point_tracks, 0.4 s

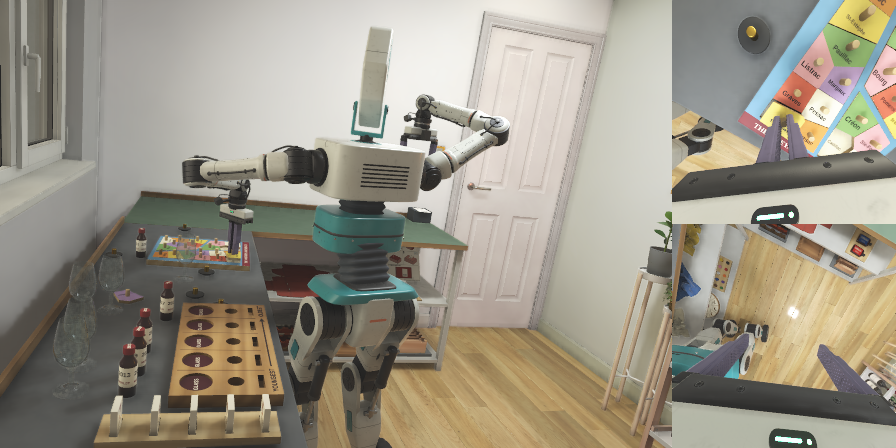R 310 -213 1995, -13 97 22, 87 1 49, 128. L -385 99 1896, -13 96 23, -82 -24 53, 11. Base. Camera 614, 13 -97 -22
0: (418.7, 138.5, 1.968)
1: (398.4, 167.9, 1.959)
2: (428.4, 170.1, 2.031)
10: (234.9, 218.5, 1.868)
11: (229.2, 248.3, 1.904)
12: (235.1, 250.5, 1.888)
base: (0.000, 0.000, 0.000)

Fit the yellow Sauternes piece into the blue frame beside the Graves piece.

10: (232.3, 219.0, 1.874)
11: (230.1, 250.1, 1.900)
12: (233.9, 251.0, 1.889)
